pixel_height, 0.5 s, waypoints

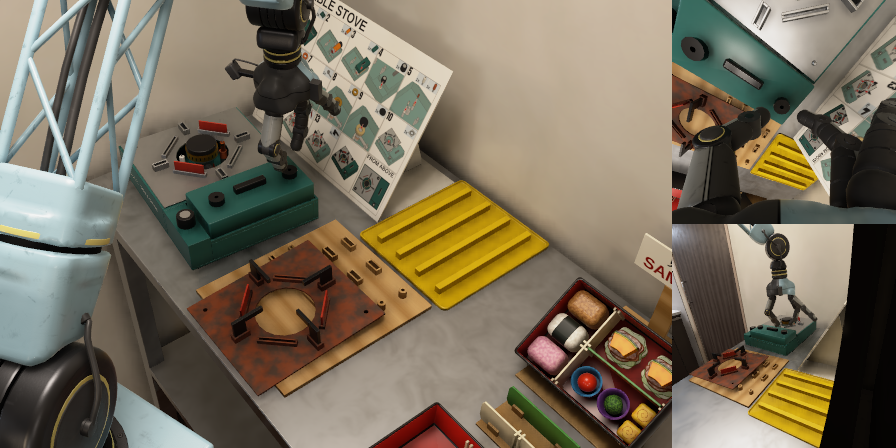R -78 823 1082, 1 100 1, 42 -1 91, 36, tips 0 -31 176, 30 122 159, 0 29 178, -30 125 157. Camera 969, 0 68 74, 100 -1 0

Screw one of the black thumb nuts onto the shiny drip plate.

R288163115500500500499t500500500i500503497m500500500r500499500
